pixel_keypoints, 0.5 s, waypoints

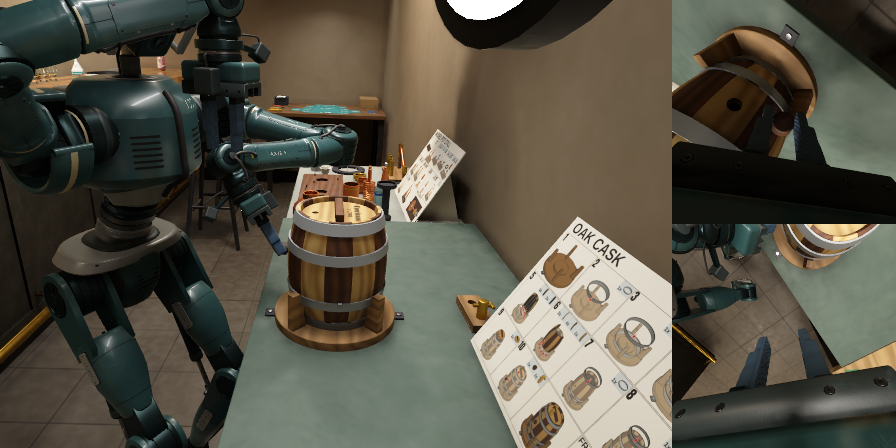R -175 -129 739, -3 93 37, 92 17 -34, 34. L -120 50 981, 49 85 20, -25 -8 97, 24. Base. Camera 531, 4 -93 -36

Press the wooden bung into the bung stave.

R384257500375374500403380500 L382473430421542434419549456 B500500500
